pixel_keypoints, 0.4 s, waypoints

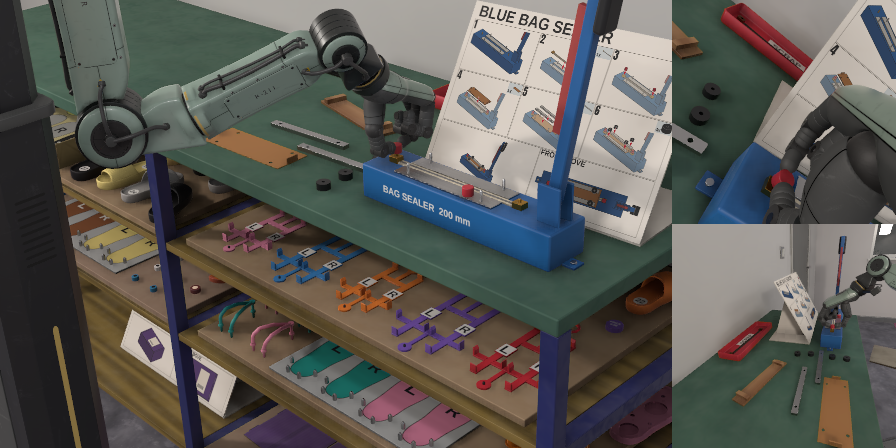R 100 -114 1775, 9 87 49, 73 -39 56, 4, tips 22 39 128, 25 70 130, 8 54 75, -14 52 68. Base. Camera 795, -5 -89 -46

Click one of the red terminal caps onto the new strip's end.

R557292501558398502566392501t501510496i501491496m500500500r500500500 B500500500
